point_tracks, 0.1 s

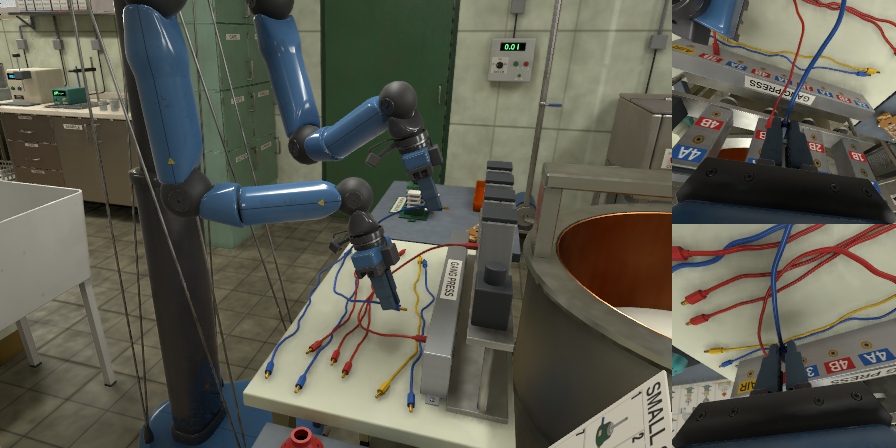R 108 155 955, 33 93 18, 46 -33 83, 11. L 203 -44 999, 37 89 28, 19 -36 91, 11. Base. Camera 584, 0 -93 -37
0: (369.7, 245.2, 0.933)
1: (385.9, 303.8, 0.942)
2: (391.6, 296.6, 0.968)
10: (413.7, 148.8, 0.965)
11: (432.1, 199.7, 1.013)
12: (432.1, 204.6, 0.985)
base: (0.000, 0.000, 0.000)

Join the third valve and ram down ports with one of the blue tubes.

0: (381.3, 256.3, 0.938)
1: (399.6, 312.0, 0.956)
2: (401.9, 307.0, 0.973)
10: (430.3, 152.7, 0.952)
11: (448.6, 205.7, 0.991)
12: (448.0, 208.9, 0.973)
